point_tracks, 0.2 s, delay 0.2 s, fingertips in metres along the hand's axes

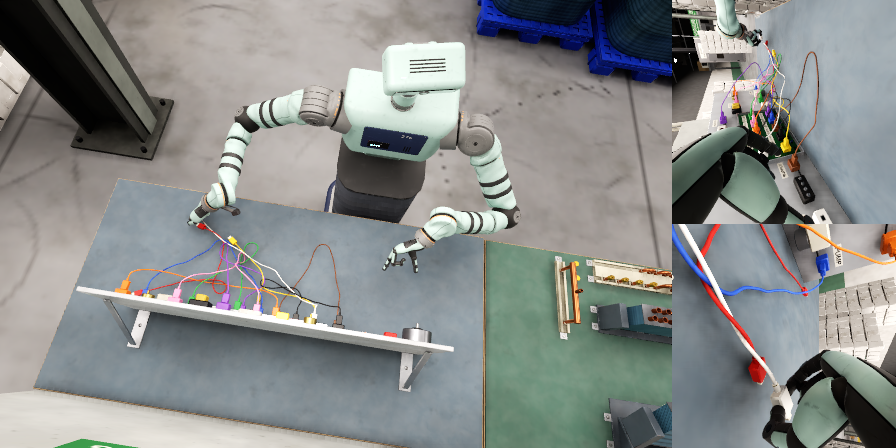R -494 -31 1327, -40 -4 91, -71 64 -29, 6, tips 15 28 90, 15 54 92, 5 38 52. L 202 142 1167, -8 91 41, 100 8 4, 61, tips 13 10 103, 13 -89 104, 5 -37 62. Base. Camera 1290, 6 -35 -93
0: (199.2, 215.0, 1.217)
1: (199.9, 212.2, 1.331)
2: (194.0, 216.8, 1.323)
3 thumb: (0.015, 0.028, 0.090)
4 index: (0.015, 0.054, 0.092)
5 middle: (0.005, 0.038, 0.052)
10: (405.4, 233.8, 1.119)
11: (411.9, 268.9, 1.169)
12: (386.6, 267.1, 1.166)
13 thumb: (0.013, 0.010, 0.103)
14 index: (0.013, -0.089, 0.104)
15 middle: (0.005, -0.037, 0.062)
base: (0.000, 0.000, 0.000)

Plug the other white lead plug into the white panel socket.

0: (192.9, 210.2, 1.164)
1: (191.1, 209.9, 1.275)
2: (186.9, 214.1, 1.268)
3 thumb: (0.016, 0.037, 0.085)
4 index: (0.016, 0.044, 0.086)
5 middle: (0.005, 0.038, 0.053)
10: (405.4, 233.9, 1.119)
11: (411.9, 269.0, 1.169)
12: (386.5, 267.2, 1.166)
13 thumb: (0.013, 0.010, 0.104)
